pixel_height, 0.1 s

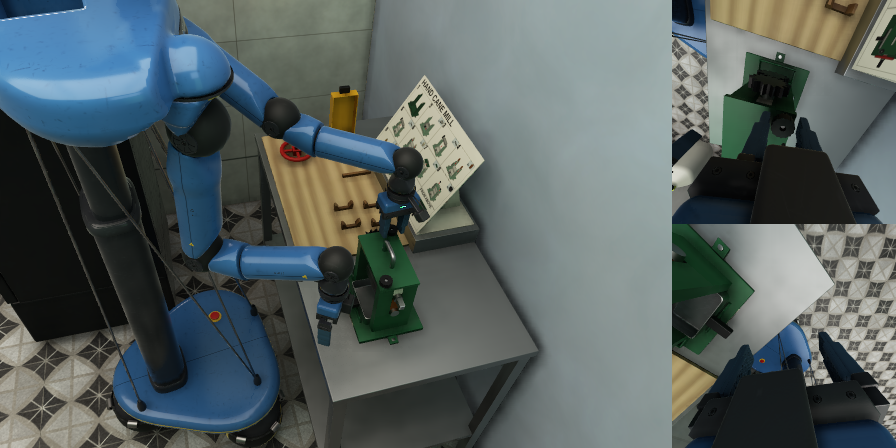R 53 1110 705, 0 100 0, -29 0 -96, 94. L 205 1029 939, -1 100 0, 93 1 36, 39. Base. Camera 1253, 4 73 68, 100 -6 0

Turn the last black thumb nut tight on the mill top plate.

R330321143 L391228224500472500461 B500500500
